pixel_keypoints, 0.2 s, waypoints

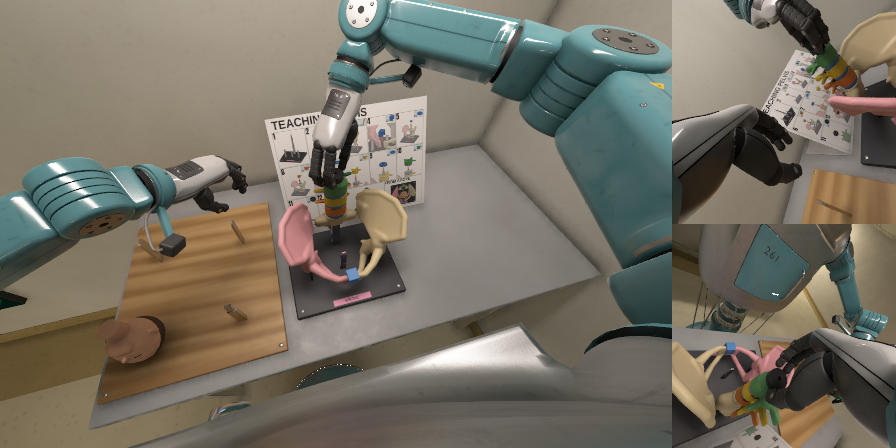R -2 -95 446, -1 57 82, -53 69 -49, 36, tips 15 21 125, 24 72 125, 6 72 126. L -206 -54 472, 2 28 96, -50 84 -23, 32, tips 15 -23 125, 23 -70 126, 7 -70 125. Base. Head -15 55. Camera 577, 0 -57 -82

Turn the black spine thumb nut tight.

R498329499500405508497440492t500499500i500500500m500500500 L359411500388472501401444498t500500500i500500500m500499500 B500500500
